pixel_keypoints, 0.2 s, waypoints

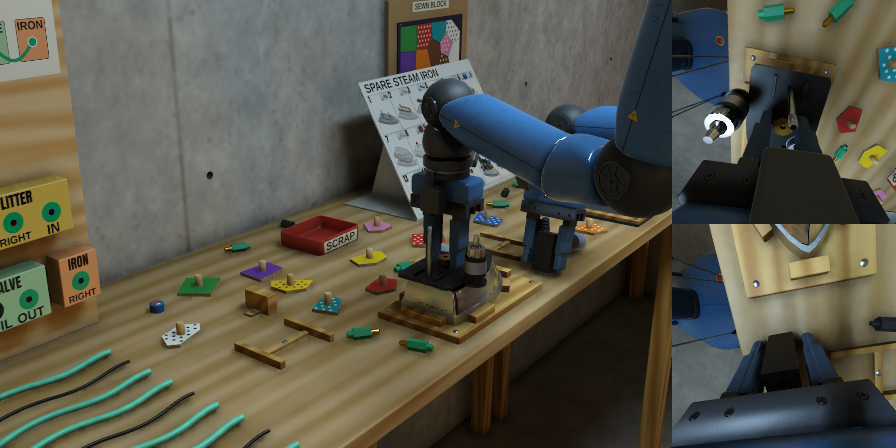R 351 58 1379, -14 98 15, -77 -20 61, 46. L 161 47 1206, 2 95 32, -76 -19 62, 31. Base. Camera 536, -2 -94 -33

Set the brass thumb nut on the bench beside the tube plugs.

R718446500 L609429500599537506616555495 B500500500
